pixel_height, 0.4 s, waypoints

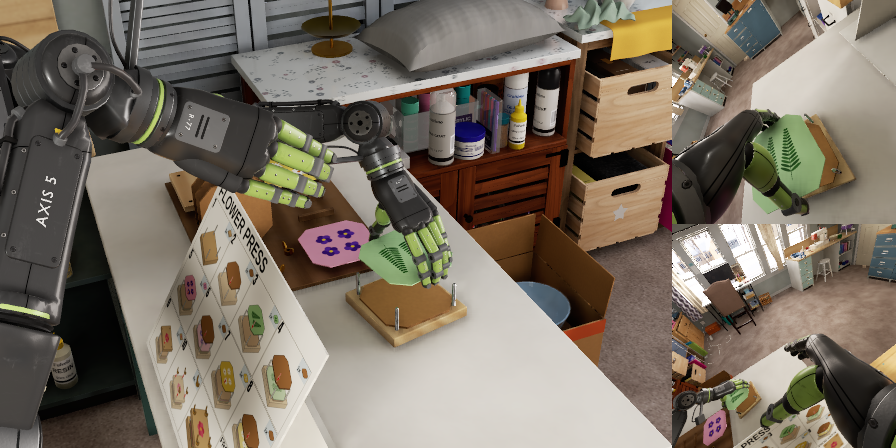R -78 392 756, 25 63 73, 91 11 -41, 96, tips 15 -12 123, 21 106 124, 4 106 125, -13 107 122, -28 104 102. L 73 782 1108, 0 100 2, -57 -1 82, 96, tips 15 22 117, 21 -116 118, 4 -116 119, -13 -115 117, -28 -108 100. Base. Camera 870, -2 54 84, 100 4 0

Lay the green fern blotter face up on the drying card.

R269145479 L402272075500506500500t498500500i500506502m500500500r500501500l500500500 B500500500
